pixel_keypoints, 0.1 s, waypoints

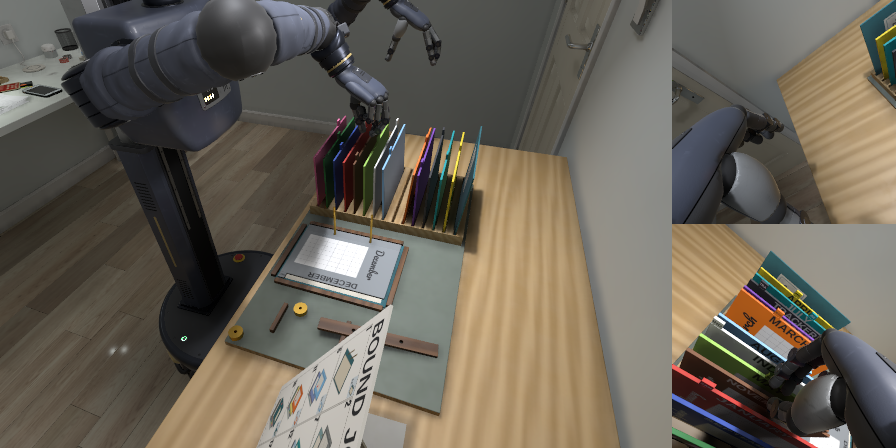R 70 -210 833, 2 76 65, 94 21 -26, 8, tips 16 35 124, 24 58 125, 7 58 125, -10 40 66, -21 39 60. L 196 -433 998, 2 76 65, -96 -18 23, 96, tips 15 12 123, 21 -106 124, 4 -106 125, -12 -107 122, -28 -104 102. Base. Camera 578, -2 -76 -65

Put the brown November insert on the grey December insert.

R533276503524356504538360502t500500500i500500500m501500500r500500500l501499500 L579175500
